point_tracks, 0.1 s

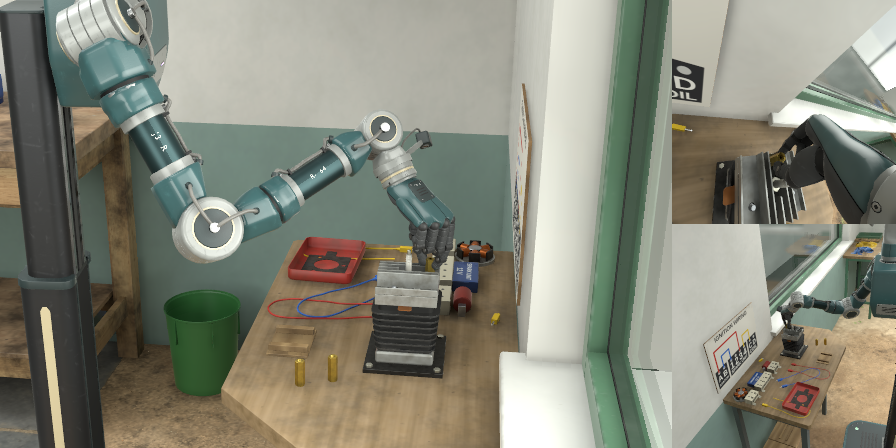R 154 59 1663, 0 93 37, 74 25 -63, 1, tips 15 35 124, 16 59 125, 7 44 63, -10 41 56, -22 41 51. Base. Camera 829, 0 -93 -36
0: (431.8, 190.2, 1.619)
1: (423.8, 257.4, 1.670)
2: (434.2, 261.0, 1.656)
3: (0.015, 0.035, 0.124)
4: (0.016, 0.059, 0.125)
5: (0.007, 0.044, 0.063)
6: (-0.010, 0.041, 0.056)
7: (-0.022, 0.041, 0.051)
base: (0.000, 0.000, 0.000)

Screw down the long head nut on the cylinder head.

0: (431.8, 188.9, 1.620)
1: (426.0, 255.8, 1.673)
2: (431.2, 260.4, 1.655)
3: (0.017, 0.049, 0.118)
4: (0.019, 0.044, 0.119)
5: (0.007, 0.045, 0.063)
6: (-0.010, 0.043, 0.056)
7: (-0.021, 0.041, 0.051)
